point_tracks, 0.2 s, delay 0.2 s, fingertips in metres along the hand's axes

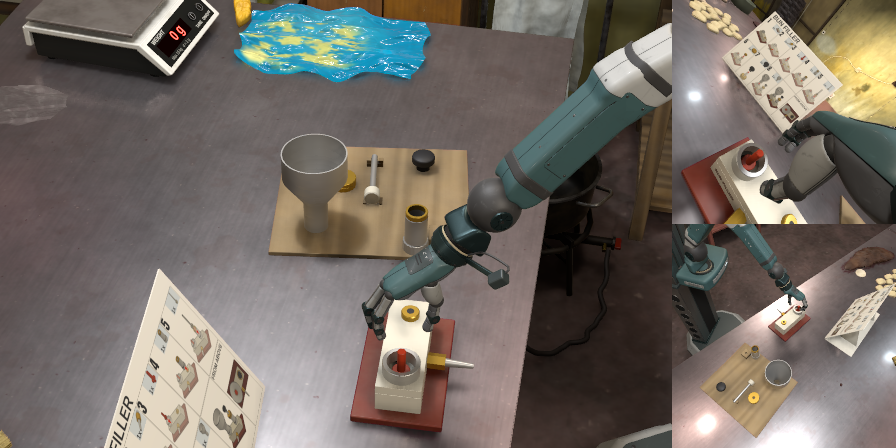R 101 151 1656, -5 77 63, -99 7 -15, 56, tips 15 11 124, 24 83 125, 7 82 126. Base. Camera 1334, -1 -76 -65
0: (410.4, 264.2, 1.580)
1: (428.3, 322.9, 1.662)
2: (378.0, 327.2, 1.650)
3 thumb: (0.015, 0.011, 0.124)
4 index: (0.024, 0.083, 0.125)
5 middle: (0.007, 0.082, 0.126)
base: (0.000, 0.000, 0.000)

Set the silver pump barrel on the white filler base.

0: (418.9, 231.3, 1.640)
1: (430.7, 280.5, 1.737)
2: (383.2, 285.0, 1.721)
3 thumb: (0.015, 0.012, 0.124)
